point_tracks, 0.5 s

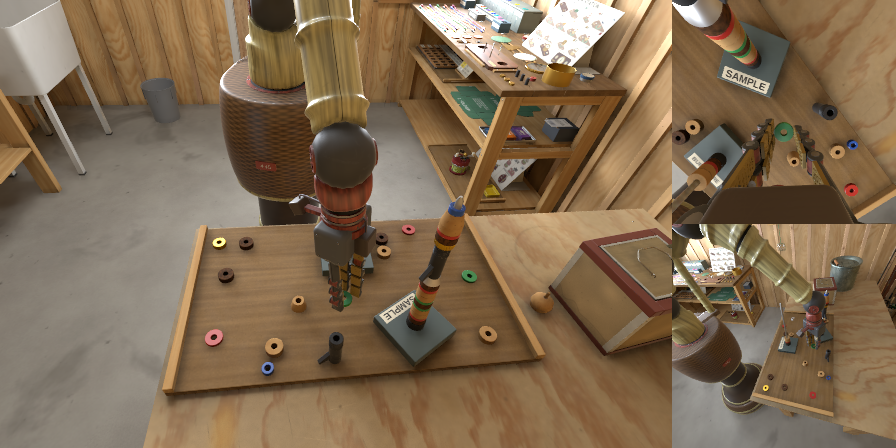R 14 121 631, 2 75 66, -50 58 -64, 30. Camera 622, 4 -72 -69
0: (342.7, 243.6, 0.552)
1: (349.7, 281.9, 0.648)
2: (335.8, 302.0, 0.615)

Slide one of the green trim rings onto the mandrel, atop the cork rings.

0: (343.5, 167.0, 0.485)
1: (349.9, 222.3, 0.580)
2: (337.7, 240.0, 0.551)
